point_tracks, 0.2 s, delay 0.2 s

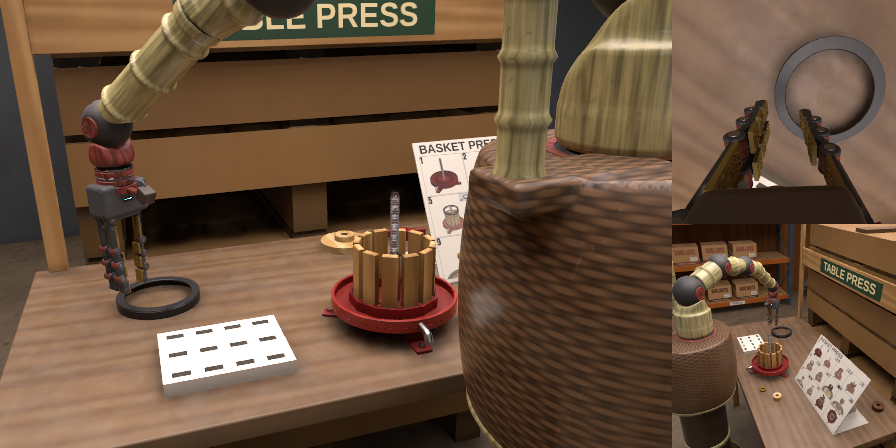R -375 94 1122, 3 95 32, 55 -29 79, 36. Base. Camera 526, -2 -95 -32
0: (119.7, 212.1, 1.083)
1: (116.3, 280.4, 1.099)
2: (141.3, 269.5, 1.144)
base: (0.000, 0.000, 0.000)

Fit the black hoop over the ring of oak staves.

0: (116.7, 217.2, 1.085)
1: (112.6, 285.1, 1.102)
2: (137.5, 274.1, 1.147)
